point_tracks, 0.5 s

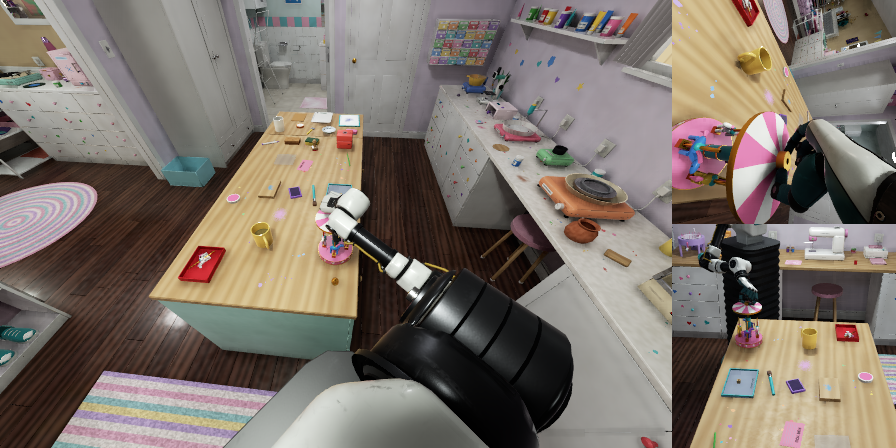R 3 -38 835, 27 19 94, -89 -34 32, 11, tips 17 29 106, 17 65 108, 6 45 63, -10 42 56, -22 42 51. Base. Head -44 47. Camera 803, 0 -69 -73
0: (325.9, 203.9, 0.722)
1: (339.4, 214.1, 0.830)
2: (332.0, 211.4, 0.840)
3: (0.017, 0.029, 0.106)
4: (0.017, 0.065, 0.108)
5: (0.006, 0.045, 0.063)
6: (-0.010, 0.042, 0.056)
7: (-0.022, 0.042, 0.051)
base: (0.000, 0.000, 0.000)
head: (-0.762, 0.813)

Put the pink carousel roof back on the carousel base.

0: (326.3, 209.4, 0.736)
1: (337.8, 217.8, 0.848)
2: (333.1, 215.9, 0.854)
3: (0.018, 0.037, 0.103)
4: (0.019, 0.054, 0.102)
6: (-0.011, 0.042, 0.056)
7: (-0.022, 0.041, 0.051)
